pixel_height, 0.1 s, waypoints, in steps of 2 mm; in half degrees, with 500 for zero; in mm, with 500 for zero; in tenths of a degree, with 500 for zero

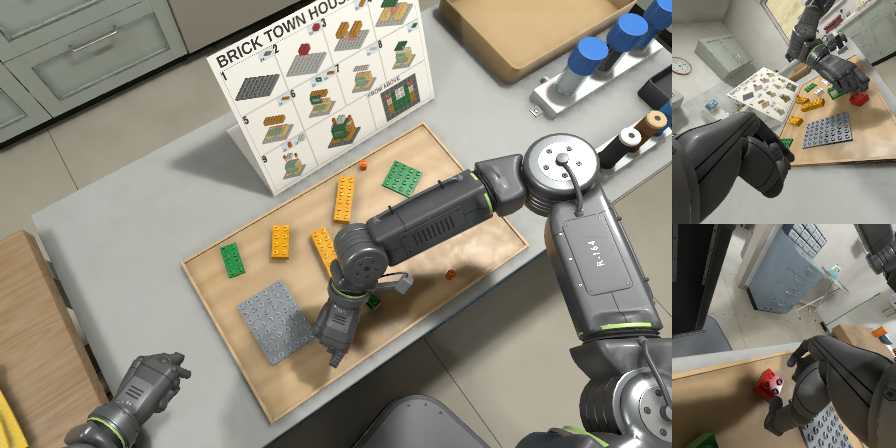R 18 838 129, 0 100 1, -35 1 -94, 29, tips 13 11 91, 13 68 91, 5 37 63, -8 34 56, -18 33 50. L -222 756 61, 20 95 25, -37 31 -88, 0, tips 17 -37 68, 15 -40 105, 5 -37 62, -8 -34 55, -19 -32 50. Base. Camera 1733, 1 93 38, 100 -1 0

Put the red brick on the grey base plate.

R342337446500500500499t500500500i500500500m500500500r500500500l500500500 L183374488499499500500t500500500i500500500m500500500r500500500l500500500
